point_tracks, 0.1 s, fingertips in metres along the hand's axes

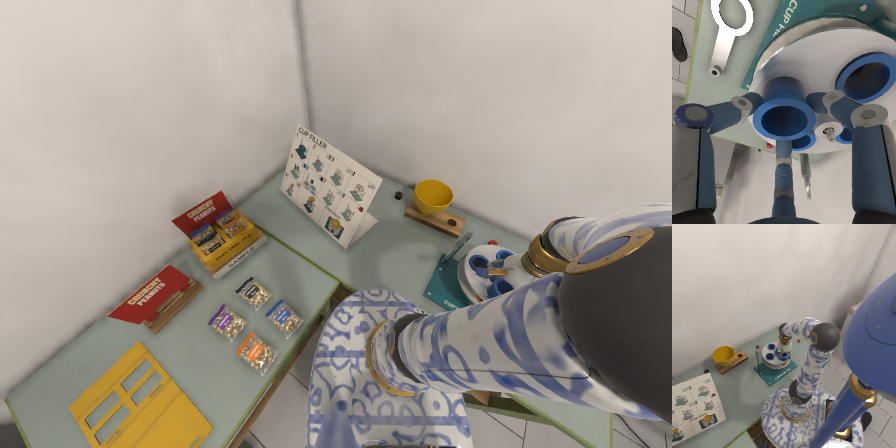R 426 165 563, 18 56 81, 54 -75 39, 47, tips 0 -31 146, 27 16 146, -28 16 146. Base. Camera 756, 0 -57 -82
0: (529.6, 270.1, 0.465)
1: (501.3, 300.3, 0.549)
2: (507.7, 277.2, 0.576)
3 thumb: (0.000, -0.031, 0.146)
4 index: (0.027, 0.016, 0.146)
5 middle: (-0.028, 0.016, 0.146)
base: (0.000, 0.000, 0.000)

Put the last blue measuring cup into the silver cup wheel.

0: (529.4, 270.2, 0.466)
1: (501.9, 297.8, 0.553)
2: (506.9, 279.7, 0.573)
3 thumb: (-0.001, -0.024, 0.144)
4 index: (0.020, 0.012, 0.144)
5 middle: (-0.018, 0.008, 0.142)
